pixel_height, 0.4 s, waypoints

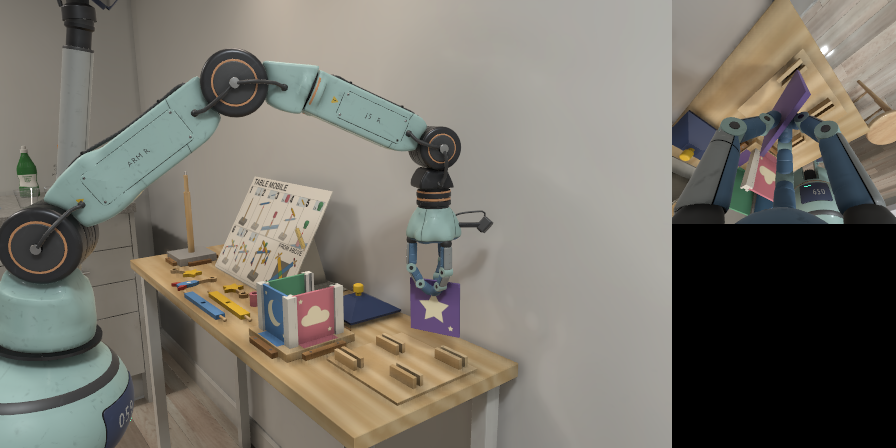R 170 318 922, 1 100 -1, -58 0 -81, 0, tips 0 -12 146, 5 4 146, -5 4 146. Base. Camera 462, 0 21 98, 100 2 0

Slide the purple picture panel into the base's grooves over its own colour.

R404268169498427501534t500528482i470481470m531481471 B500500500
